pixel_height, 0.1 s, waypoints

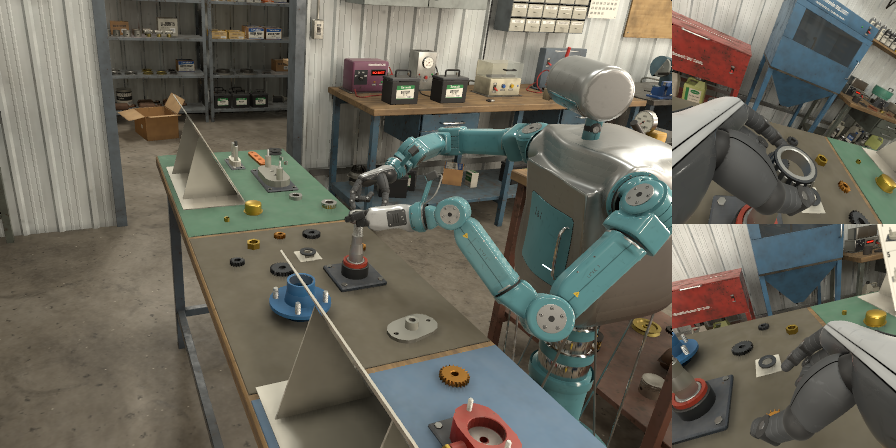R 116 543 1365, -10 64 -76, -99 0 14, 41, tips 15 8 125, 16 85 125, 6 44 75. L 85 493 1173, -47 40 79, 86 0 52, 33, tips 16 -14 125, 15 -79 126, 6 -45 63. Base. Camera 657, 2 40 92, 100 -6 0

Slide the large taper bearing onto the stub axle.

R367206113500500500501t500500500i500500500m500500500 L359221151500500500486t502482497i502518497m500500500 B500500500
